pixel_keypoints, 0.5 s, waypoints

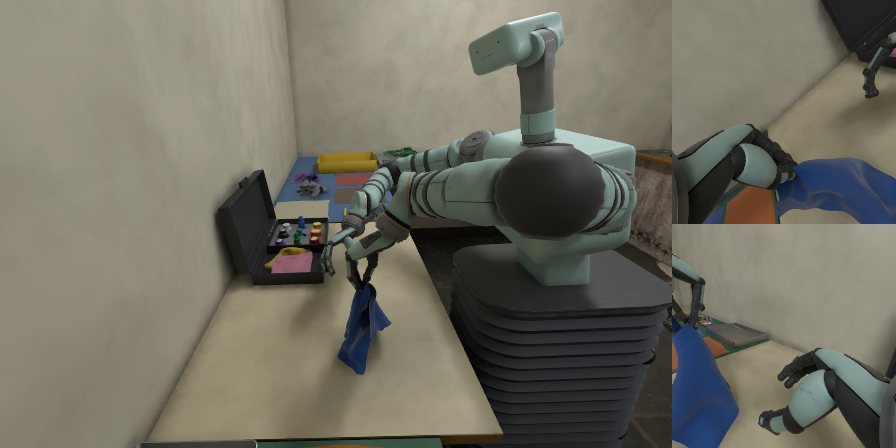R 17 112 860, 16 92 -36, -95 4 -32, 43, tips 13 12 105, 18 67 106, 3 67 105. L 52 116 682, 4 93 38, 98 -11 16, 0, tips 11 -37 104, 18 -43 106, 3 -42 107. Base. Camera 548, -4 -93 -38

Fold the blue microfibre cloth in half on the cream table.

R502509537519567497497568509t499500500i500500500m500500500 L516466490522552490512554492t508463474i496529482m503518489 B500500500
